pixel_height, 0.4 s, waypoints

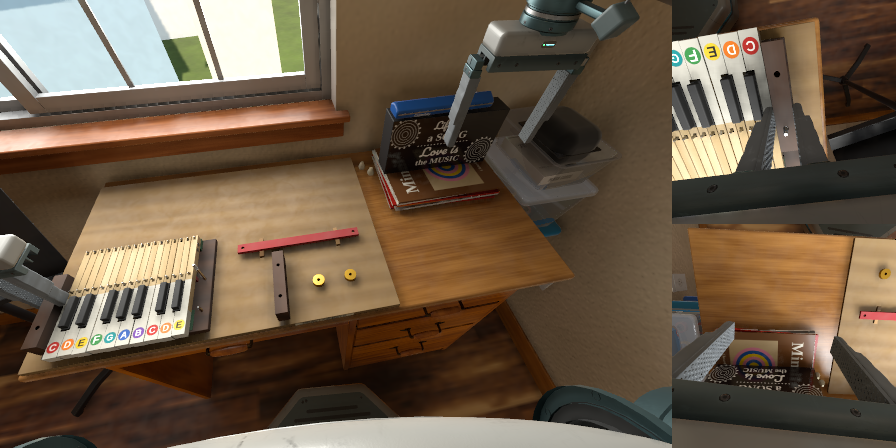R 269 295 422, 0 100 0, -100 0 -8, 128. L -535 501 207, 0 100 0, -98 0 -18, 23. Base. Camera 577, 0 79 61, 100 0 0

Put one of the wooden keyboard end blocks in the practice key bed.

R488134281500500500500 L050299071500500500491 B500500500
